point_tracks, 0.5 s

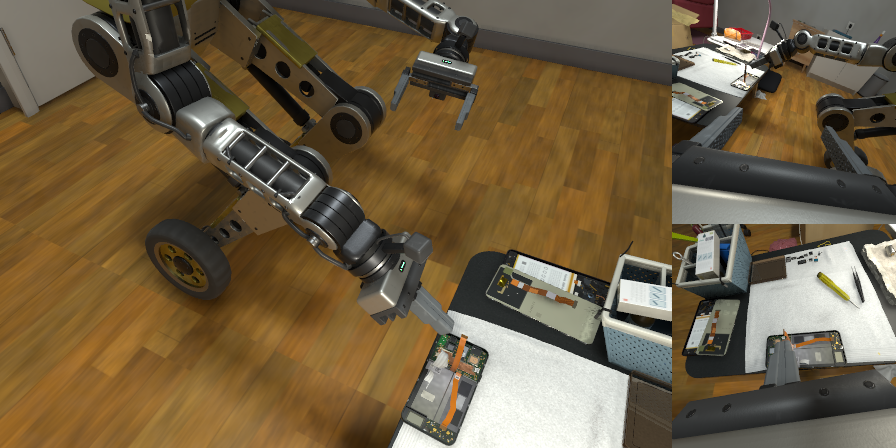R 142 132 646, 70 67 26, -37 65 -67, 0. L 163 -200 868, -39 82 -43, -92 -33 20, 110. Camera 917, -1 -72 -69
0: (380.7, 264.0, 0.615)
1: (442.9, 316.4, 0.652)
2: (439.5, 328.2, 0.639)
10: (445.7, 65.9, 0.919)
11: (391.9, 101.0, 0.881)
12: (461.4, 121.8, 0.855)

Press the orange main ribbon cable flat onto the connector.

0: (405.0, 265.7, 0.612)
1: (466.0, 318.4, 0.649)
2: (463.1, 330.2, 0.636)
10: (445.7, 66.0, 0.919)
11: (391.9, 101.0, 0.881)
12: (461.4, 121.9, 0.855)
